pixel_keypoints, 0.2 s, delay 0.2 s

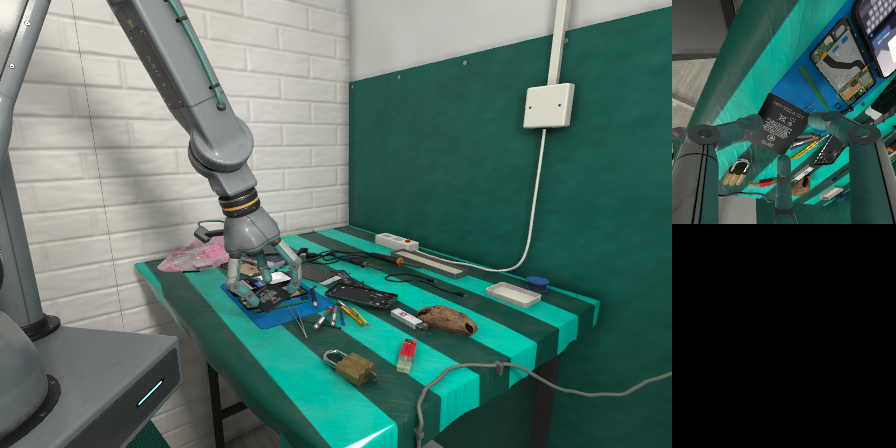R -116 111 614, 21 89 41, 65 -44 62, 60, tips 0 -36 146, 35 19 146, -34 19 146. Camera 1077, -1 -97 -22

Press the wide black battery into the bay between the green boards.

R411495564422595566439563565t500508498i489493497m511493497
